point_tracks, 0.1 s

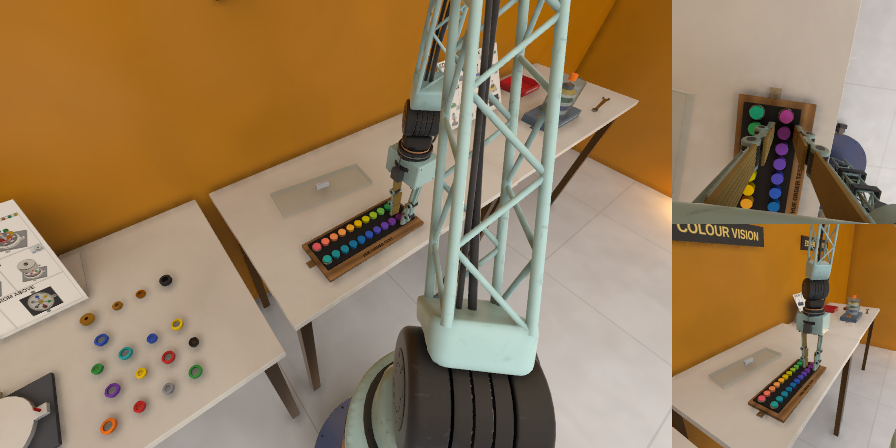R 209 -36 1006, 0 65 76, 58 61 -53, 38. Camera 1645, 0 -65 -76
0: (405.6, 184.2, 0.916)
1: (393.3, 206.6, 1.022)
2: (405.5, 217.2, 0.991)

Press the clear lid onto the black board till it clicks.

0: (405.6, 182.0, 0.910)
1: (393.3, 204.7, 1.016)
2: (405.6, 215.3, 0.985)
